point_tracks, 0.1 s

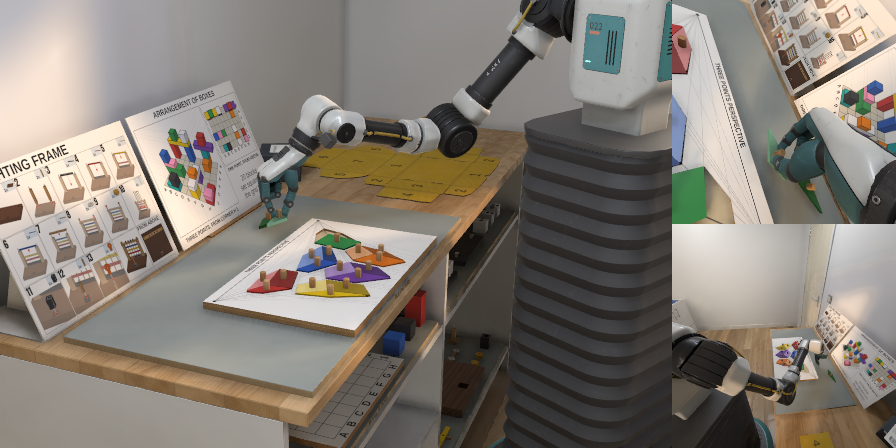R -123 -29 1897, 1 93 36, -95 12 -29, 1, tips 15 34 124, 16 57 125, 6 44 67, -10 40 59, -21 40 53. Base. Camera 1567, 0 -94 -34
0: (275.6, 155.4, 1.853)
1: (282.2, 209.0, 1.900)
2: (272.5, 210.2, 1.894)
3: (0.015, 0.034, 0.124)
4: (0.016, 0.057, 0.125)
5: (0.006, 0.044, 0.067)
6: (-0.010, 0.040, 0.059)
7: (-0.021, 0.040, 0.053)
base: (0.000, 0.000, 0.000)

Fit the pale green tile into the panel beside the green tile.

0: (296.8, 153.5, 1.845)
1: (303.0, 206.4, 1.897)
2: (294.4, 208.0, 1.889)
3: (0.016, 0.041, 0.122)
4: (0.017, 0.051, 0.122)
5: (0.006, 0.044, 0.064)
6: (-0.010, 0.041, 0.057)
7: (-0.021, 0.041, 0.052)
